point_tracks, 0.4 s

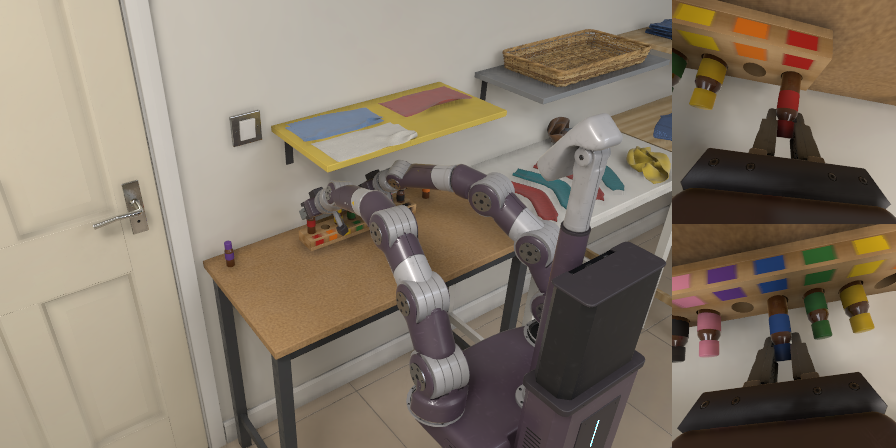R 79 -88 1851, -42 20 88, -83 31 -46, 22. L -80 -33 1772, -41 20 89, -84 30 -46, 22. Base. Camera 1027, -2 -84 -54
0: (380.7, 183.6, 1.744)
1: (367.0, 191.8, 1.860)
2: (355.6, 195.8, 1.841)
10: (323.6, 202.0, 1.665)
11: (301.0, 213.9, 1.762)
12: (313.6, 209.5, 1.782)
base: (0.000, 0.000, 0.000)

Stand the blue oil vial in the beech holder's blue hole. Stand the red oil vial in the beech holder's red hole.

0: (380.6, 186.4, 1.749)
1: (366.4, 194.6, 1.865)
2: (356.1, 198.3, 1.847)
10: (323.6, 205.0, 1.670)
11: (301.5, 216.5, 1.768)
12: (313.1, 212.5, 1.786)
